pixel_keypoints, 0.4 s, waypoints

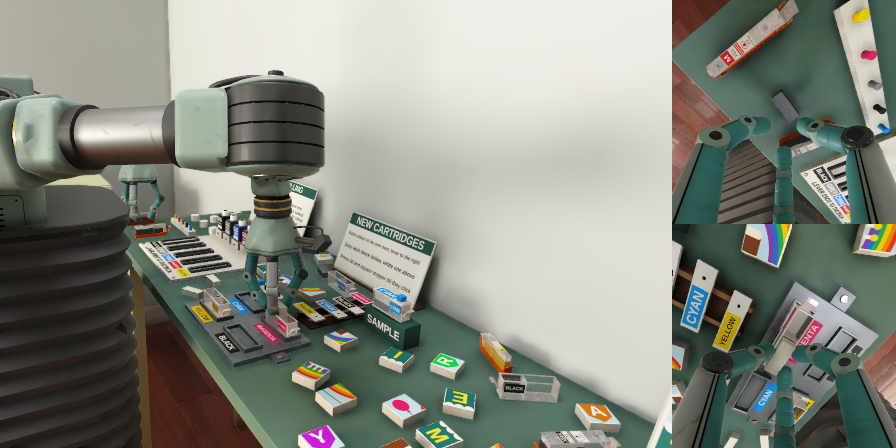R -102 130 803, -1 97 24, -83 12 -55, 20, tips 0 -20 147, 14 10 146, -14 9 145. L -525 -24 1302, 0 98 18, 83 -10 55, 32, tips 0 24 146, 21 -12 146, -21 -12 146. Base. Camera 390, 5 -96 -26

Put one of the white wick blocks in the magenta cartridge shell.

R437512501452612504424621497t500495499i505503500m494504500 L302419500318484502293487498t500500500i500500500m500500500 B500500500
